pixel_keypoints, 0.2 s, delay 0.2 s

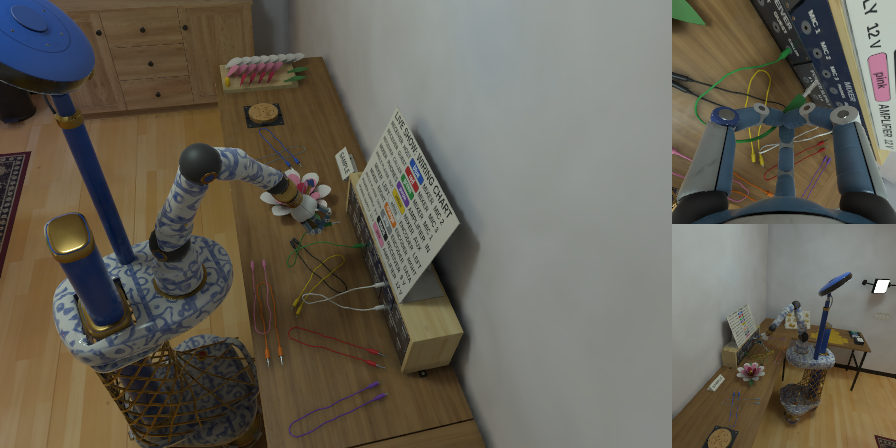R -45 5 1649, 52 51 68, 55 41 -73, 0, tips 0 -8 133, 7 3 129, -6 7 134. Base. Camera 1430, 5 -67 -74

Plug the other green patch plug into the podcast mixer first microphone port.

R469475549490501544491503549t500510492i493497495m513488488 B500500500
